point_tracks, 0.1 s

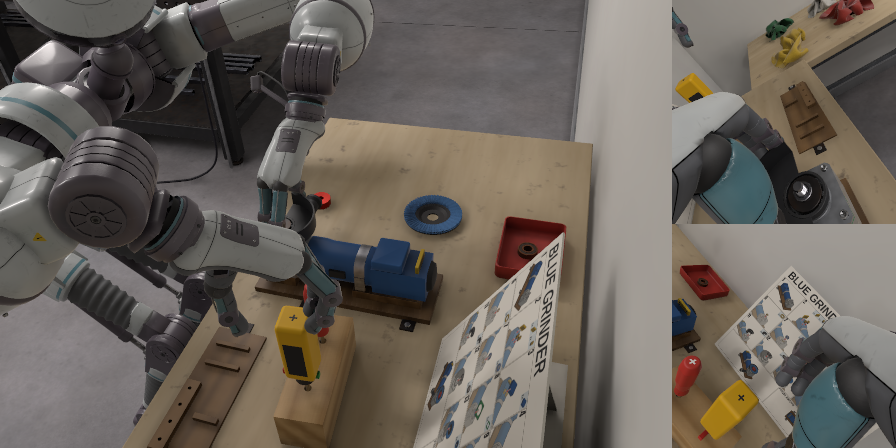R -69 107 716, 9 76 65, 99 -13 1, 63, tips 21 16 153, 34 99 155, 10 100 155. L -86 -9 1061, 3 79 61, 27 -60 75, 116, tips 21 17 151, 30 -125 155, 5 -115 155. Base. Camera 817, -9 -76 -65
0: (256.1, 238.5, 0.638)
1: (238.1, 321.3, 0.715)
2: (310.3, 311.6, 0.716)
3: (0.021, 0.016, 0.153)
4: (0.034, 0.099, 0.155)
5: (0.010, 0.100, 0.155)
10: (278.3, 156.9, 0.988)
11: (297.0, 194.7, 1.113)
12: (270.0, 242.3, 1.010)
13: (0.021, 0.017, 0.151)
14: (0.030, -0.125, 0.155)
15: (0.005, -0.115, 0.155)
base: (0.000, 0.000, 0.000)

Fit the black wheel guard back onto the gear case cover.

0: (255.8, 238.5, 0.638)
1: (237.8, 321.3, 0.715)
2: (309.9, 311.6, 0.716)
10: (278.6, 158.4, 0.990)
11: (295.8, 198.5, 1.109)
12: (271.9, 240.8, 1.018)
13: (0.024, -0.037, 0.156)
14: (0.028, -0.094, 0.159)
15: (0.007, -0.102, 0.154)
